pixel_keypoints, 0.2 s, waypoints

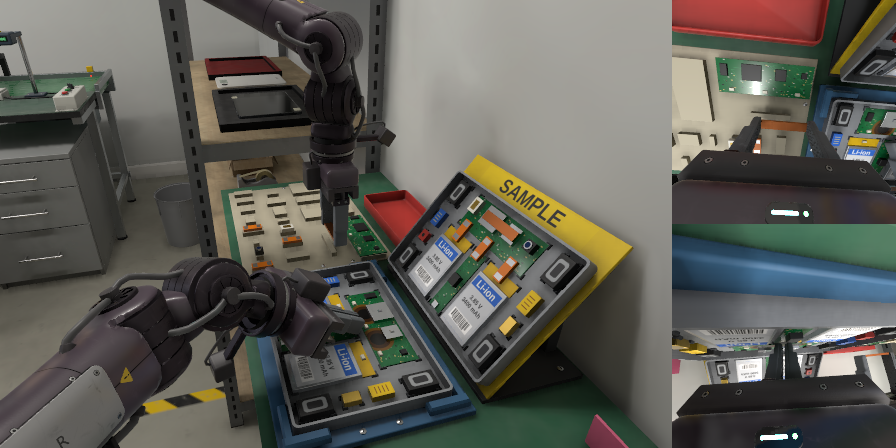R 19 124 576, 68 28 68, -55 -41 73, 3. L -4 5 744, 1 88 47, 28 45 -85, 65. Base. Camera 399, 0 -88 -47

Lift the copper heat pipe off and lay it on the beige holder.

R442643513517679508505660514 L493406533499522539488492524
